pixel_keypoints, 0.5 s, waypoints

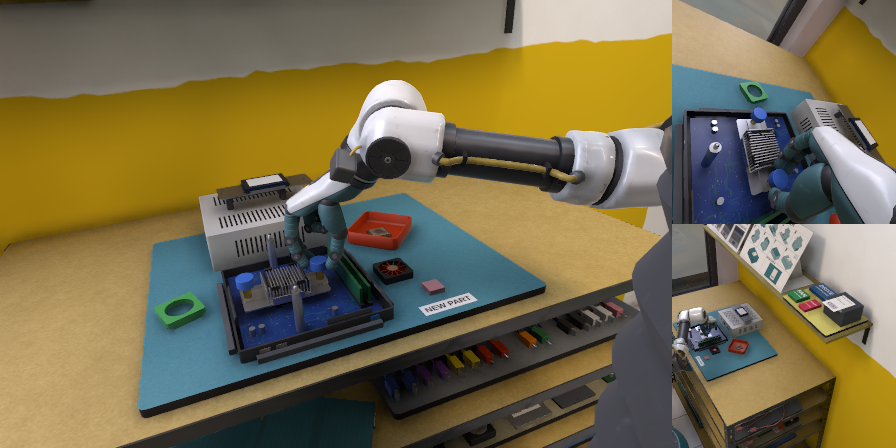R -25 49 583, 6 90 43, -91 -13 40, 22, tips 15 27 124, 24 64 125, 6 65 125, -10 40 66, -21 39 60. Base. Camera 356, -7 -90 -42

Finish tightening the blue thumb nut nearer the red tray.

R474434502489555508474551495t502520494i499489497m499488497r500500498l500500497 B500500500
